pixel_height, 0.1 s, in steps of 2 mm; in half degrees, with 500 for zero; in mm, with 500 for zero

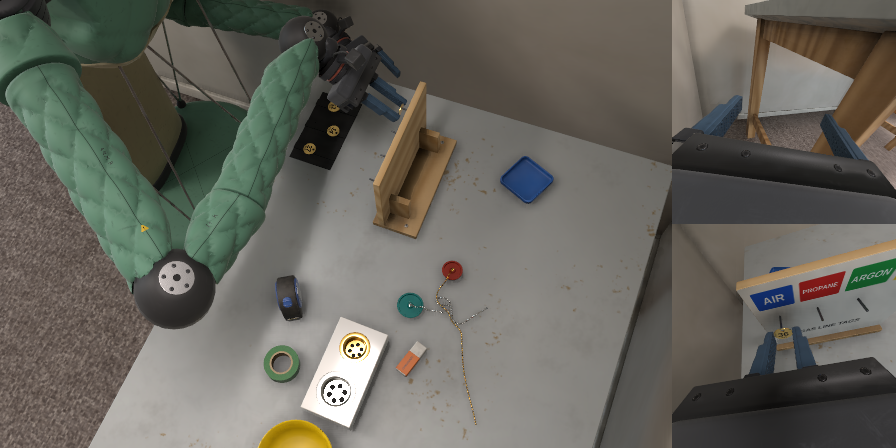R -19 1161 770, 74 58 -33, -41 0 -91, 24. L -68 1431 1015, 60 7 -80, -80 -3 -60, 110. Camera 2075, -10 90 42, 99 11 0

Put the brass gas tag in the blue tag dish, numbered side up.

R382100463498497503476 L374085322500500500500
